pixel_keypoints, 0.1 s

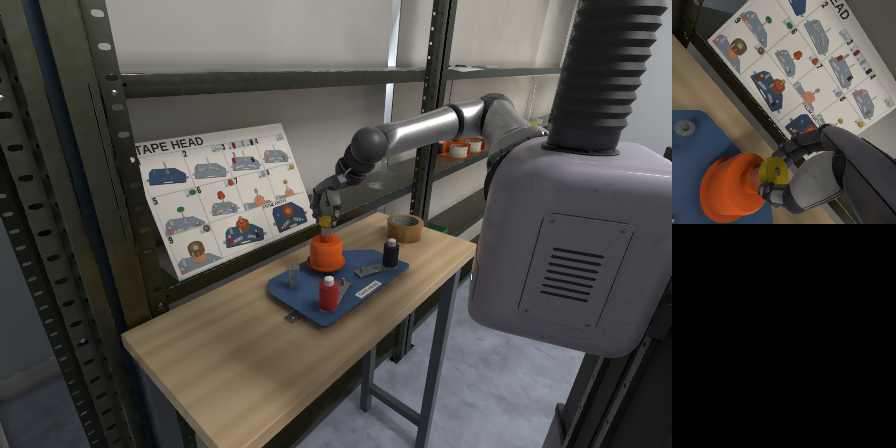R -20 -11 813, -1 92 40, -75 -27 60, 25, tips 13 21 104, 21 58 105, 5 58 105, -8 36 47. Base. Camera 1370, 2 -91 -41

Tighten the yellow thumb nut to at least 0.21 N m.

R491413497491495499489487499t502513496i499490497m500491497r500499501 B500500500
